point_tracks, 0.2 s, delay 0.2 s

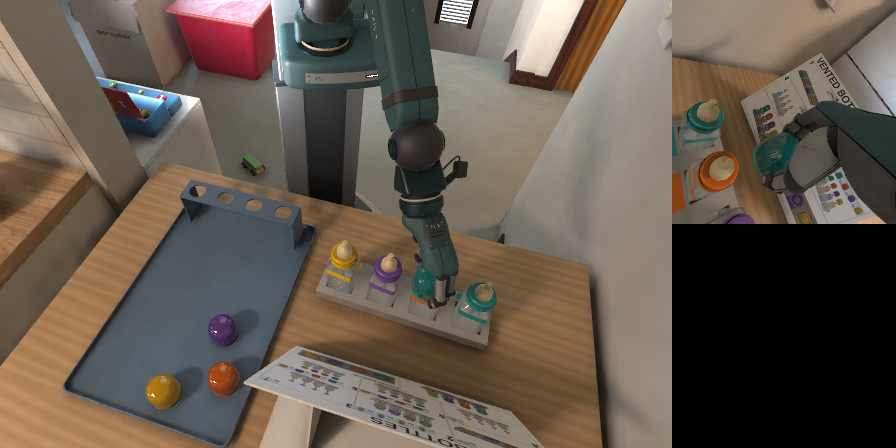R 156 95 689, -2 59 80, 27 78 -57, 47, tips 15 16 124, 21 79 125, 4 78 125. Base. Camera 812, 2 -60 -80
0: (444.2, 239.1, 0.592)
1: (419.6, 262.7, 0.708)
2: (435.5, 296.7, 0.670)
3: (0.015, 0.016, 0.124)
4: (0.021, 0.079, 0.125)
5: (0.004, 0.078, 0.125)
base: (0.000, 0.000, 0.000)

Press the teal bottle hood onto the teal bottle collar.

0: (509.8, 223.5, 0.580)
1: (474.5, 254.6, 0.690)
2: (493.2, 279.8, 0.661)
3: (0.016, 0.028, 0.122)
4: (0.021, 0.071, 0.125)
5: (0.004, 0.074, 0.124)
